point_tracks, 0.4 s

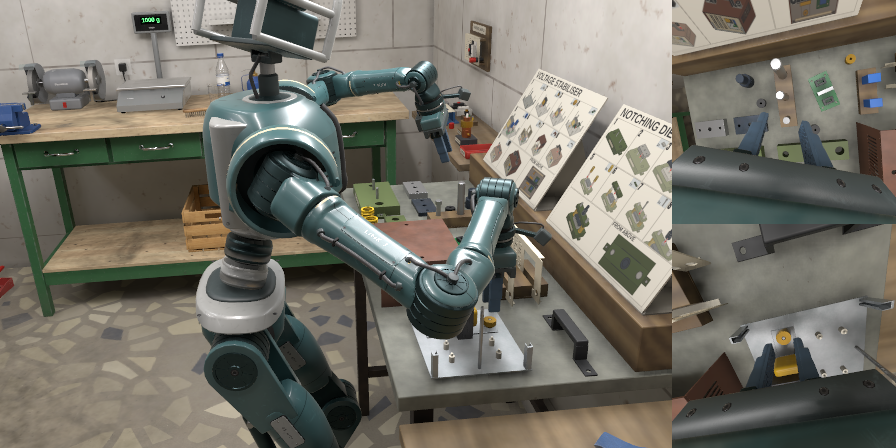R 291 144 1203, 4 93 37, 8 37 -93, 27. L 278 -181 1624, 36 81 47, -25 56 -79, 44. Base. Camera 1524, -4 -92 -38
0: (493.4, 241.0, 1.158)
1: (486.4, 293.7, 1.224)
2: (494.1, 305.8, 1.181)
10: (431.1, 109.2, 1.568)
11: (443.3, 157.6, 1.599)
12: (446.3, 145.6, 1.649)
base: (0.000, 0.000, 0.000)

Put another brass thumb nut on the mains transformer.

0: (500.6, 200.9, 1.094)
1: (496.2, 259.4, 1.159)
2: (506.3, 270.1, 1.115)
